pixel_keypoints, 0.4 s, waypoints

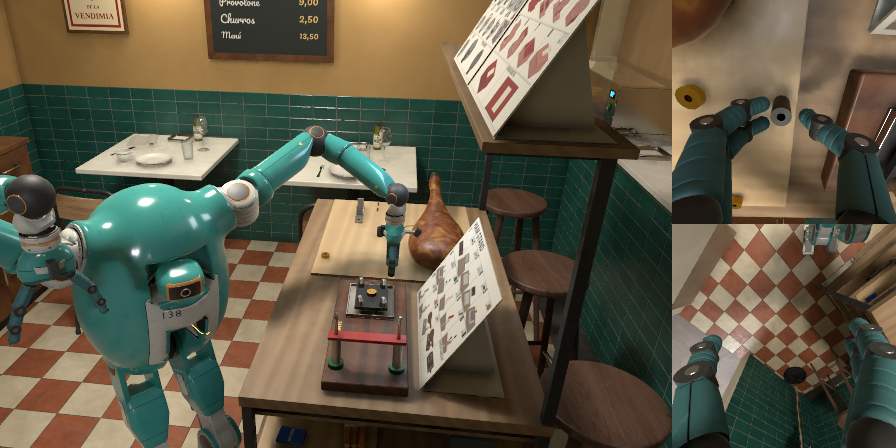R -494 169 979, -2 91 42, 73 -28 63, 126, tips 0 -75 146, 12 74 147, -12 74 147. L 175 128 1715, -2 91 42, -12 41 -90, 30, tips 0 24 146, 12 -22 147, -12 -23 147. Base. Camera 1767, 1 -91 -42

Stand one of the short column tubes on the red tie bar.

R211551500i500500500m500500500 L557511502554567504555558500t500500500i500499500m500499500 B500500500
